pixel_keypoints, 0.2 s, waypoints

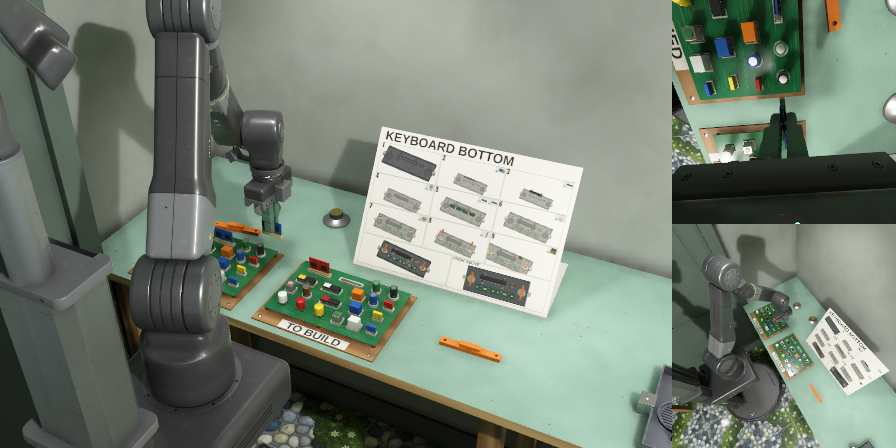R -136 2 1639, 1 82 57, 48 -51 72, 5. Base. Camera 1039, -2 -82 -57

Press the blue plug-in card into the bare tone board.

R455438485457514487461507484 B500500500
